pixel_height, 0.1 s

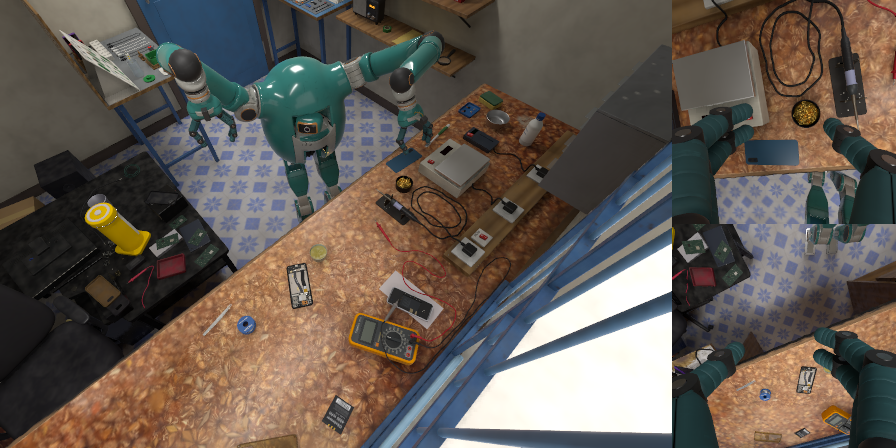R -380 678 738, 0 100 0, 93 0 36, 67, tips 0 -47 146, 12 37 147, -12 37 147. L 256 821 842, 33 92 -20, -85 20 -49, 68, tips 0 47 146, 12 -37 147, -12 -37 147. Base. Camera 1054, -3 85 53, 100 4 0

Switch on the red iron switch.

R218137376500500500489t500509500i500496500m500496500 L429144215495497492489t500491500i500504500m500504500
